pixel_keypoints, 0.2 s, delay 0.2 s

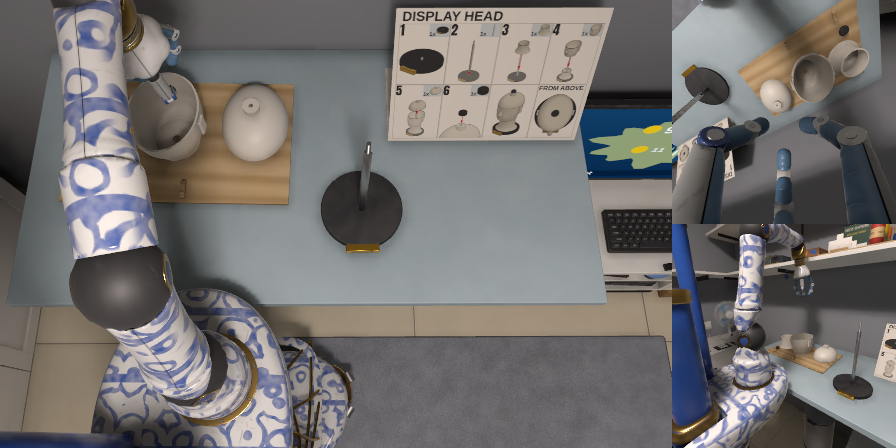R -267 -228 911, 4 11 99, -49 -86 11, 40, tips 0 -28 147, 25 14 146, -24 14 147. Base. Camera 1213, 0 -33 -94

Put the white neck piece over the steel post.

R276253580323305572290275568t500500500i500500500m500500500 B500500500
